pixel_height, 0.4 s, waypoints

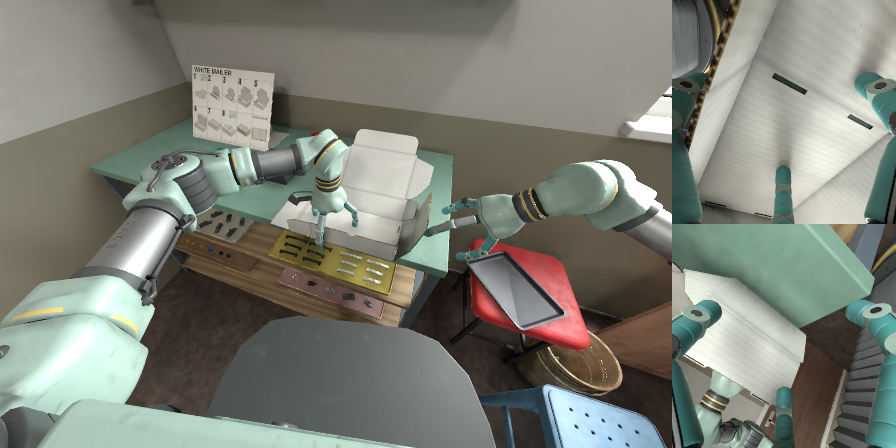R 264 401 356, -54 78 30, -27 17 -95, 118, tips 0 -67 147, 58 33 147, -58 34 146. L -18 479 450, 1 100 2, -63 -1 78, 130, tips 0 73 146, 63 -37 146, -62 -37 146. Base. Head 7 46. Camera 494, 0 72 69, 100 0 0

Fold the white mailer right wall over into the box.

R444227088497497500504t500498500i502501500m497501500 L329227007498501502485t500497501i498502501m507502503
